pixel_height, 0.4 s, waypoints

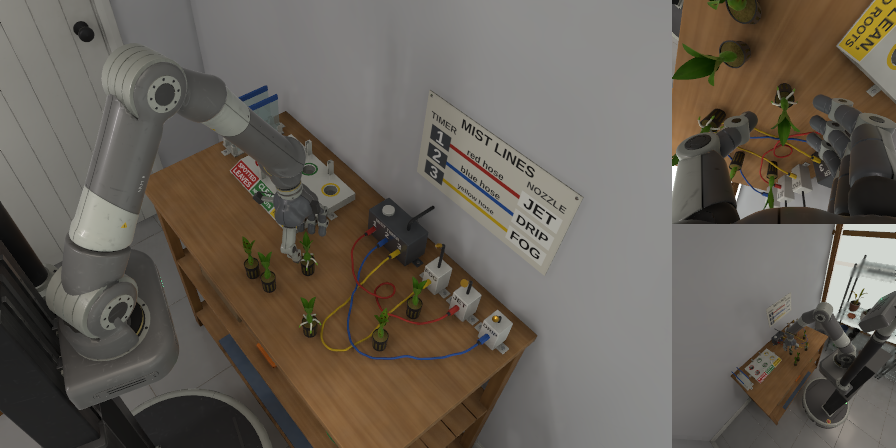R -79 1127 889, 13 99 -5, 36 -1 93, 72, tips 0 -49 176, 30 46 178, 0 47 178, -30 46 178. Camera 1258, 0 77 64, 100 0 0

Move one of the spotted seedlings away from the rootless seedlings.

R279226192499500501501t500500501i500500500m500500500r500500500
